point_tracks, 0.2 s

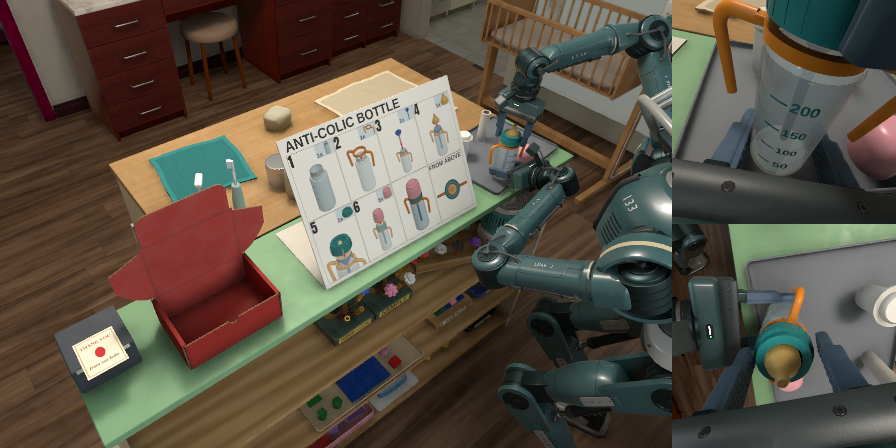R 467 -233 1396, 0 72 69, -75 -46 48, 62. L 466 -159 1473, -49 -26 83, 85 -37 38, 52. Base. Camera 928, 0 -72 -69
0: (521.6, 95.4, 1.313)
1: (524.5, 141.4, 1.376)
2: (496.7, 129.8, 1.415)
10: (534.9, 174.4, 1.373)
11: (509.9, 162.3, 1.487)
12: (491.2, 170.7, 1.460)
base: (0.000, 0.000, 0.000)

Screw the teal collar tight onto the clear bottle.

0: (521.9, 95.5, 1.313)
1: (525.0, 141.8, 1.376)
2: (496.3, 129.4, 1.416)
10: (534.9, 174.3, 1.373)
11: (508.7, 162.8, 1.485)
12: (492.5, 170.1, 1.461)
